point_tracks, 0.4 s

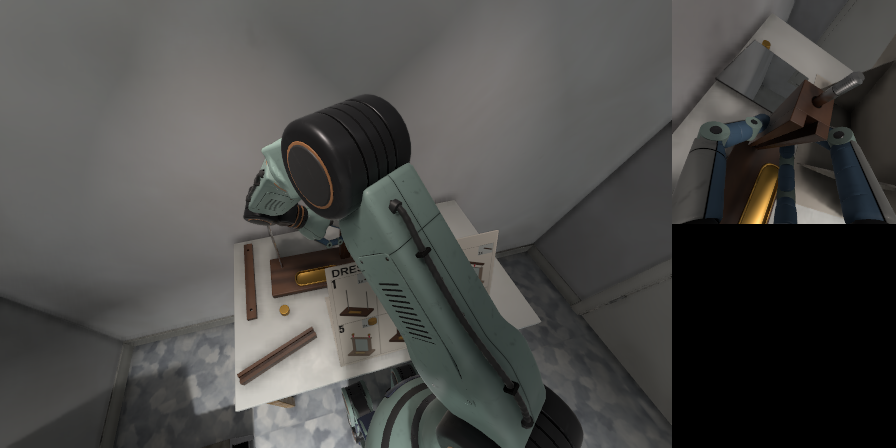R 27 21 721, 75 24 62, 24 77 -59, 18, tips 0 -26 146, 9 10 142, -9 9 143. Base. Camera 759, 0 -60 -80
0: (310.0, 220.0, 0.647)
1: (342.8, 225.3, 0.732)
2: (346.3, 236.1, 0.710)
3: (0.000, -0.026, 0.146)
4: (0.009, 0.010, 0.142)
5: (-0.009, 0.009, 0.143)
base: (0.000, 0.000, 0.000)

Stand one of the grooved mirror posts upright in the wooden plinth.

0: (310.0, 220.0, 0.647)
1: (341.9, 222.9, 0.738)
2: (347.1, 238.8, 0.704)
3: (0.000, -0.034, 0.146)
4: (0.020, 0.015, 0.144)
5: (-0.022, 0.016, 0.144)
